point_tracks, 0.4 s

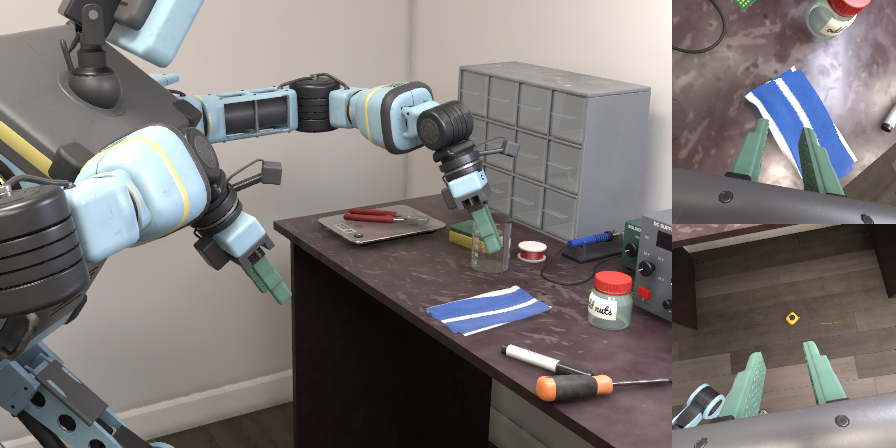R -82 81 1119, 48 72 50, 52 22 -83, 38. L 257 31 1424, 38 92 3, -26 14 -96, 31. Camera 1327, 0 -95 -32
0: (220.2, 218.5, 1.060)
1: (261.0, 280.0, 1.143)
2: (281.6, 292.8, 1.095)
10: (464.4, 174.3, 1.421)
11: (490.8, 244.5, 1.400)
12: (493.5, 239.6, 1.448)

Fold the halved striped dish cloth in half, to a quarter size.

0: (210.9, 218.0, 1.038)
1: (248.1, 280.6, 1.125)
2: (269.3, 296.8, 1.075)
10: (471.6, 171.2, 1.403)
11: (482.2, 246.7, 1.391)
12: (493.6, 239.3, 1.437)
